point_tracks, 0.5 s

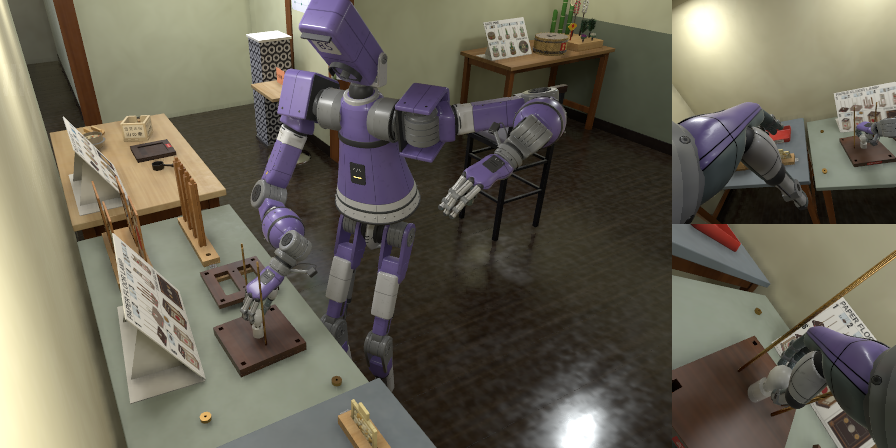R -220 253 1535, -27 83 48, -63 22 -74, 34, tips 14 22 124, 24 71 125, 6 71 125, -10 40 62. L 279 -46 1261, -40 76 51, 66 -15 73, 96, tips 15 12 123, 21 -106 124, 4 -106 125, -13 -107 122. Base. Camera 1095, -2 -86 -51
0: (265.2, 280.2, 1.477)
1: (263.1, 310.6, 1.555)
2: (248.8, 317.4, 1.515)
3: (0.014, 0.022, 0.124)
4: (0.024, 0.071, 0.125)
5: (0.006, 0.071, 0.125)
6: (-0.010, 0.040, 0.062)
10: (485.2, 160.0, 1.200)
11: (469.2, 200.0, 1.304)
12: (443.7, 206.0, 1.219)
13: (0.015, 0.012, 0.123)
14: (0.021, -0.106, 0.124)
15: (0.004, -0.106, 0.125)
16: (-0.013, -0.107, 0.122)
base: (0.000, 0.000, 0.000)

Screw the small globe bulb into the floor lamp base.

0: (263.9, 284.0, 1.463)
1: (265.6, 312.7, 1.547)
2: (245.9, 315.2, 1.521)
3: (0.014, 0.020, 0.124)
4: (0.024, 0.074, 0.125)
5: (0.007, 0.074, 0.125)
6: (-0.010, 0.040, 0.063)
10: (485.4, 160.0, 1.199)
11: (469.4, 200.0, 1.303)
12: (443.9, 206.0, 1.218)
